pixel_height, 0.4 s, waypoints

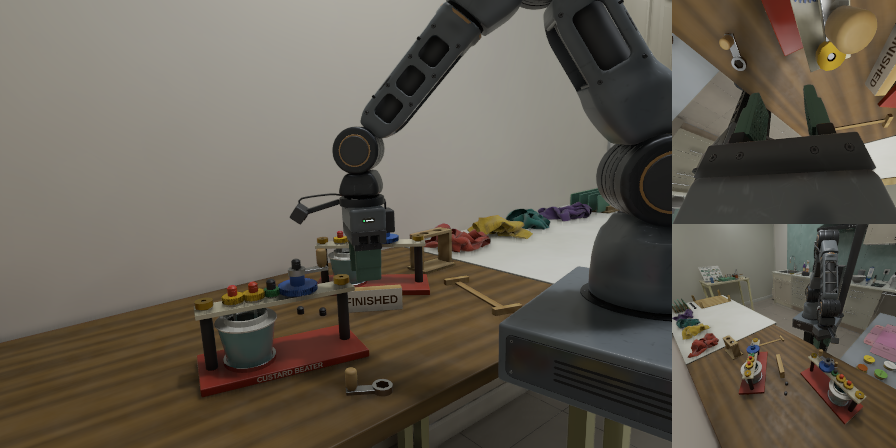R 35 205 668, 0 100 1, -12 -1 99, 46. Base. Camera 365, -1 19 98, 100 6 0

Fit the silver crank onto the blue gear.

R378331090499510500500 B500500500
